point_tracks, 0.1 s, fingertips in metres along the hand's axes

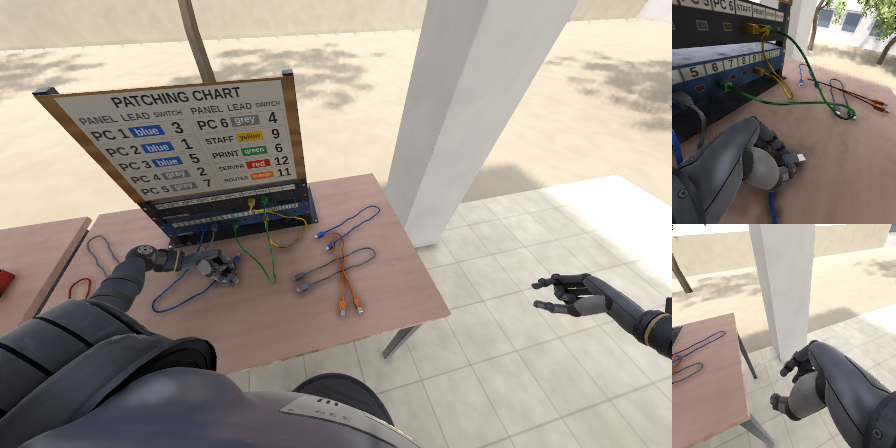R 444 153 485, -58 28 77, 45 -68 58, 17, tips 15 25 124, 15 69 126, 6 43 74, -10 40 66, -22 39 60. L -337 163 710, 60 73 32, -50 66 -56, 3, tips 16 -33 124, 16 -59 125, 7 -44 67, -9 -40 59, -21 -39 54. Base. Head 18 50. Camera 1462, 0 -65 -76
0: (627.3, 291.4, 0.393)
1: (540.5, 301.2, 0.475)
2: (539.1, 286.5, 0.496)
3 thumb: (0.015, 0.025, 0.124)
4 index: (0.015, 0.069, 0.126)
5 middle: (0.006, 0.043, 0.074)
6 ring: (-0.010, 0.040, 0.066)
7 little: (-0.022, 0.039, 0.060)
10: (198.5, 248.3, 0.672)
11: (225.8, 277.5, 0.704)
12: (231.5, 271.7, 0.717)
13 thumb: (0.016, -0.033, 0.124)
14 index: (0.016, -0.059, 0.125)
15 middle: (0.007, -0.044, 0.067)
16 ring: (-0.009, -0.040, 0.059)
17 little: (-0.021, -0.039, 0.054)
base: (0.000, 0.000, 0.000)
head: (0.318, 0.869)

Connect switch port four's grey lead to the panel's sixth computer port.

3 thumb: (0.015, 0.024, 0.124)
7 little: (-0.021, 0.039, 0.060)
10: (196.9, 245.5, 0.662)
11: (225.1, 274.8, 0.696)
12: (230.1, 269.8, 0.707)
13 thumb: (0.016, -0.042, 0.121)
14 index: (0.017, -0.051, 0.122)
15 middle: (0.007, -0.043, 0.065)
16 ring: (-0.009, -0.041, 0.057)
17 little: (-0.021, -0.040, 0.053)
